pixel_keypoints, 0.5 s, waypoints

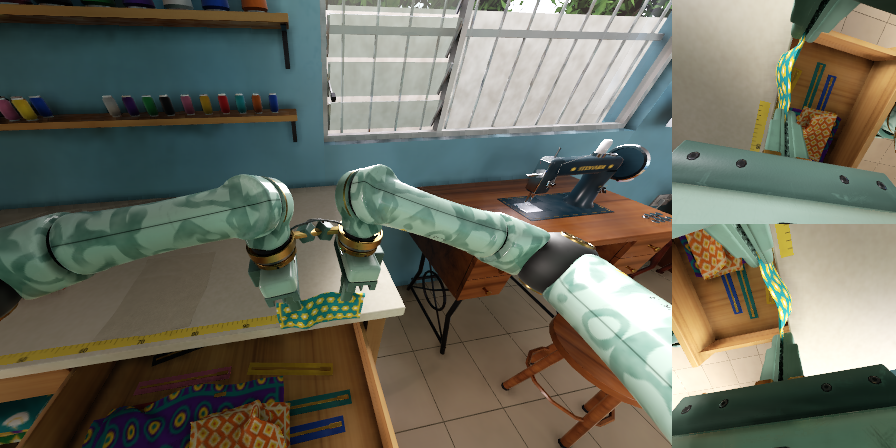R 19 131 429, -12 82 56, -19 -58 80, 2. L -76 143 413, 12 80 59, 20 57 -80, 2. Base. Head -10 35. Camera 588, 0 -82 -57

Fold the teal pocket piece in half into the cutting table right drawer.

R525583529515651529513640517 L448602530464667530464654518 B500500500 E499500
